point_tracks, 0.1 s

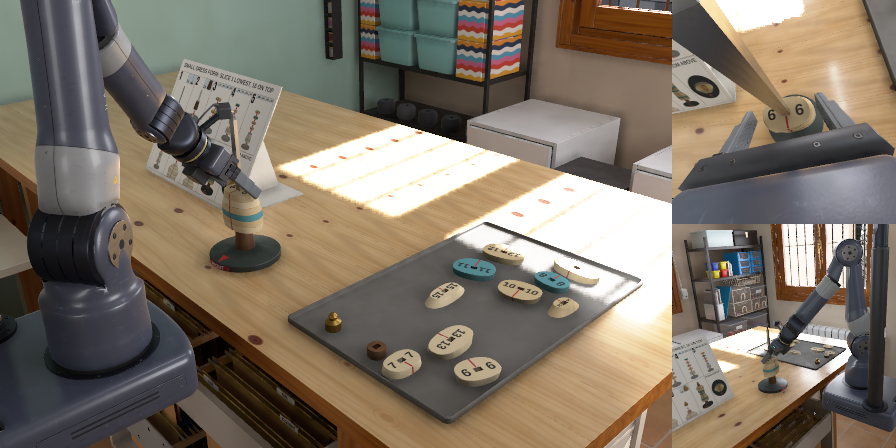R -184 -73 1327, 49 46 74, 72 27 -64, 86. Base. Camera 647, -3 -90 -43
0: (196.2, 149.9, 1.238)
1: (219.3, 177.7, 1.361)
2: (254.9, 191.0, 1.293)
base: (0.000, 0.000, 0.000)

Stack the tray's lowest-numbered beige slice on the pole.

0: (189.7, 146.0, 1.224)
1: (213.6, 174.4, 1.347)
2: (249.3, 187.7, 1.280)
